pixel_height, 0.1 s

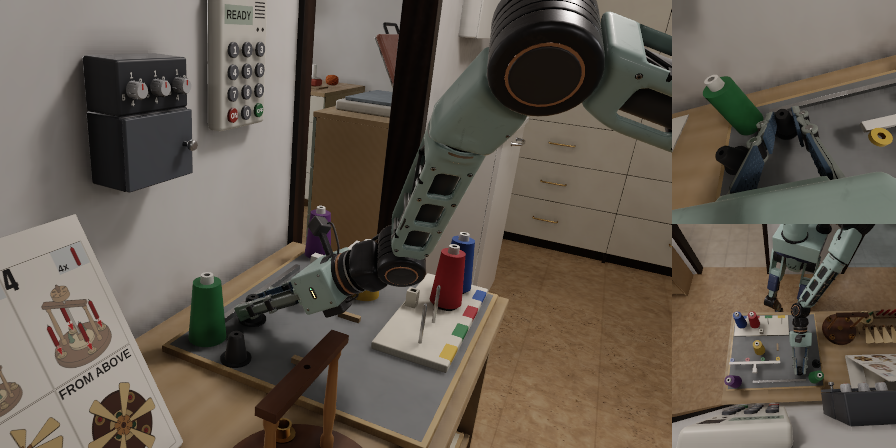R -99 449 795, -75 54 37, 44 -1 90, 28. Base. Camera 499, 3 35 94, 100 -8 0

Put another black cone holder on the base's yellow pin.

R269292076500498500489
